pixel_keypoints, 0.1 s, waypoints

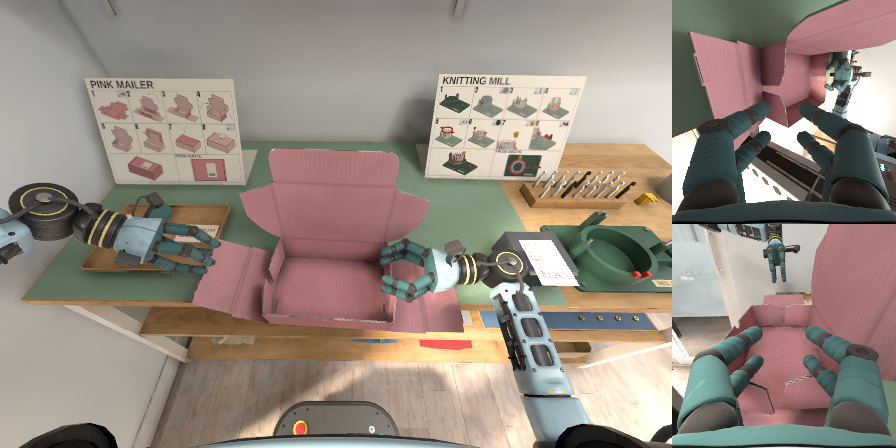R 105 94 530, -99 2 11, 5 -78 63, 44, tips 18 -30 131, 19 30 131, -19 30 131, -19 -32 132. L -246 61 488, 79 35 50, 62 -43 -66, 30, tips 18 24 131, 19 -23 131, -19 -23 131, -19 23 131. Base. Head 0 51. Camera 1372, 0 -63 -78

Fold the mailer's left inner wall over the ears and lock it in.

R608570511550594506548549513t500500500i500500500m500504500r500490500 L279530595352549571347562577t500500500i500499500m500500500r500500500 B500500500
